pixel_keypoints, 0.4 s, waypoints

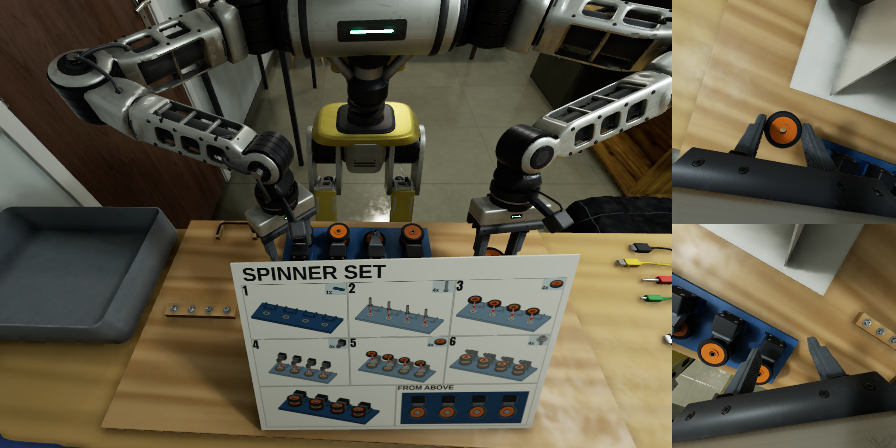R -88 47 597, 5 69 73, -77 49 -41, 64. L 293 62 566, 7 82 56, -99 10 -2, 49. Base. Camera 593, -4 -62 -78

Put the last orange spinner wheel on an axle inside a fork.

R402515466430548491409602462 L603436560579519556609517551 B500500500
